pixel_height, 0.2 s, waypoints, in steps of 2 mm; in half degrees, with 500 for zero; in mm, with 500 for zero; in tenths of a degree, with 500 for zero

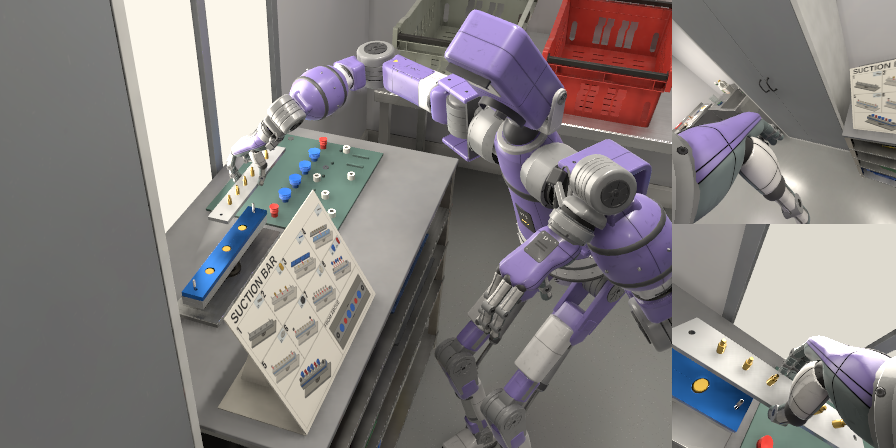R -219 1105 1589, 0 100 0, -94 0 35, 46, tips 15 16 124, 24 78 125, 7 78 125, -10 43 56. L 263 812 832, 0 100 0, 87 0 49, 96, tips 15 12 123, 21 -106 124, 4 -106 125, -13 -107 122. Base. Camera 2033, 0 62 79, 100 0 0

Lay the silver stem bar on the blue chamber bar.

R241189466500500500486t502525494i499487498m499487497r500499501 L515306611500500500500 B500500500
